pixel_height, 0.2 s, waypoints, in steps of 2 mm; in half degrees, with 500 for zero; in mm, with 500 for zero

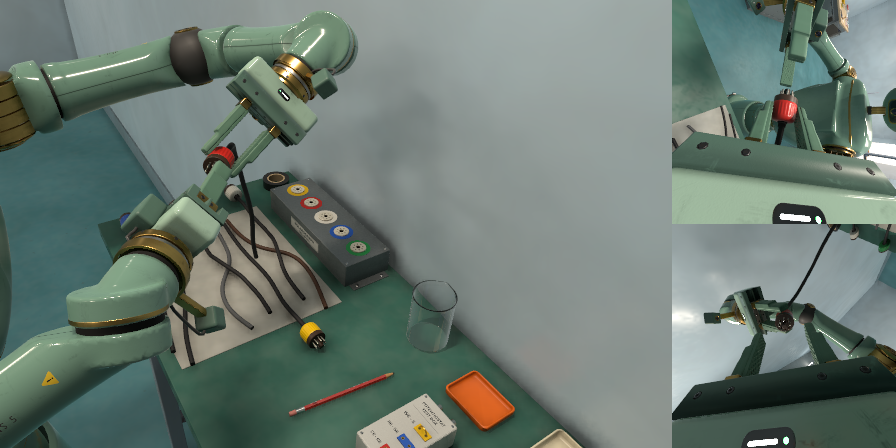R -142 335 526, 13 -1 99, -69 71 10, 56. L -130 332 597, -60 50 -63, -70 -71 10, 30. Camera 1525, 2 58 81, 100 -3 0

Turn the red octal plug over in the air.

R202188595 L223157596500499499470
